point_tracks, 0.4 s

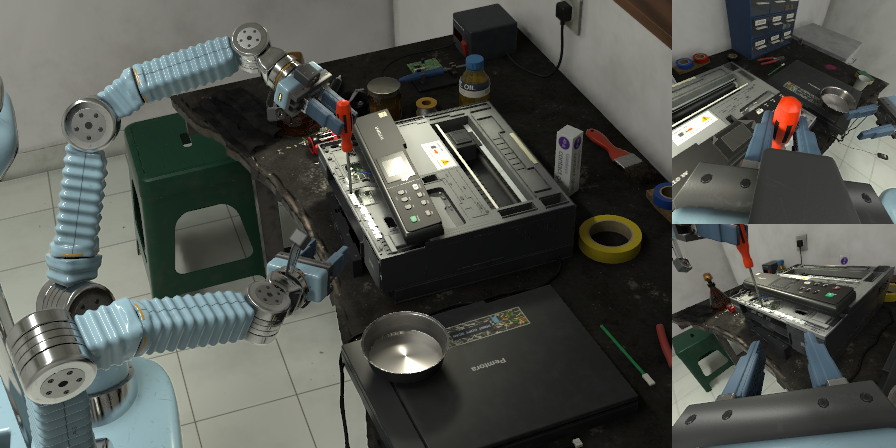R -16 47 1785, 42 -38 83, 91 20 -37, 48. L 13 -180 1893, 73 62 -29, -65 51 -56, 27. Camera 1298, -7 -79 -62
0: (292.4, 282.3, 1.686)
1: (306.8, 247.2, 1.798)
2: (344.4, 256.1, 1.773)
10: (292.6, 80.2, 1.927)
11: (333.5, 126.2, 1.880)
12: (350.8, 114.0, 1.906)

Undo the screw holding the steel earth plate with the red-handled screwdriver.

0: (292.7, 282.5, 1.686)
1: (307.2, 247.4, 1.797)
2: (344.7, 256.3, 1.772)
10: (277.6, 101.6, 1.880)
11: (342.2, 127.4, 1.887)
12: (343.3, 121.0, 1.903)
